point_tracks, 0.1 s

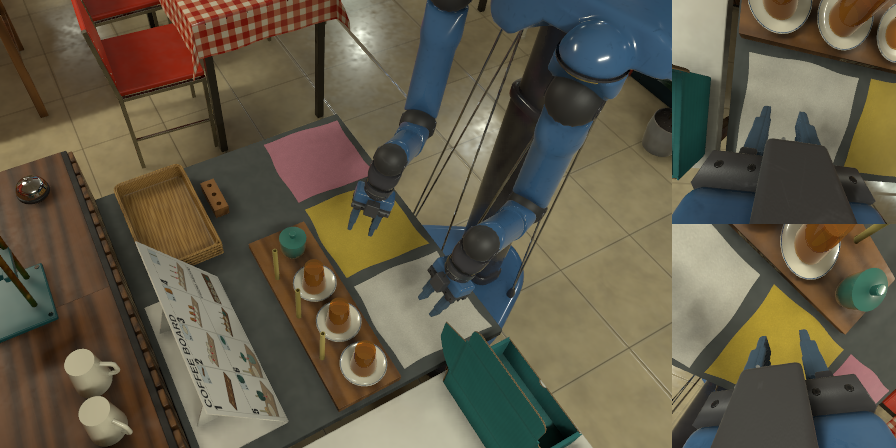R 64 6 1505, -27 68 68, -95 -29 -8, 43. L 220 184 1391, -37 65 67, -47 -75 47, 37. Base. Camera 2130, 3 -59 -81
0: (375.3, 191.4, 1.423)
1: (372.4, 229.2, 1.507)
2: (348.5, 221.8, 1.502)
10: (455.4, 271.5, 1.310)
11: (423.0, 292.1, 1.404)
12: (436.3, 312.0, 1.377)
base: (0.000, 0.000, 0.000)

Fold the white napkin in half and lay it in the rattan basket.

0: (378.1, 194.2, 1.424)
1: (375.9, 231.2, 1.510)
2: (351.9, 225.1, 1.503)
10: (455.3, 273.2, 1.312)
11: (425.2, 293.0, 1.410)
12: (436.0, 313.5, 1.379)
